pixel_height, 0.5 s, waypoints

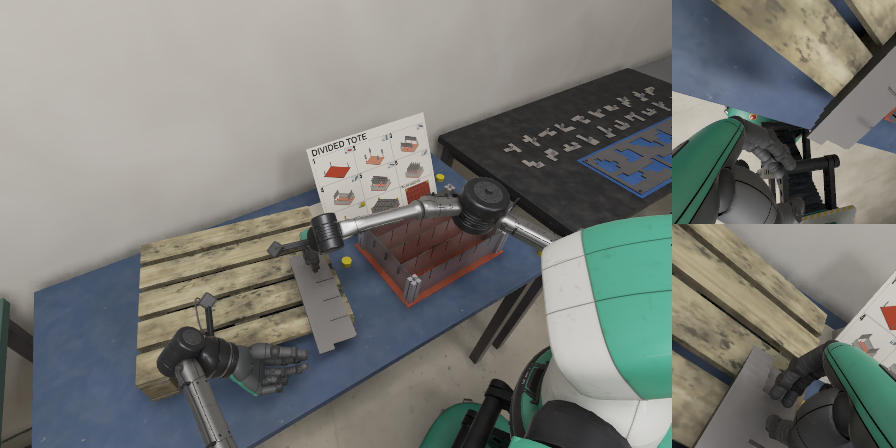R -61 707 544, 3 100 -6, -32 7 94, 13, tips 15 33 124, 24 61 125, 6 61 125, -10 40 66, -21 39 60. L -72 678 295, 99 11 12, 11 -99 -4, 27, tips 15 -26 124, 24 -68 125, 6 -68 125, -10 -40 66, -22 -39 60. Base. Camera 858, 0 72 69, 100 1 0

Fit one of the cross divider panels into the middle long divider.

R311263131500500501500t500500500i500499500m500500500r500500500l500499499 L303361163497495492499t500499500i500500500r500500500l500499500 B500500500
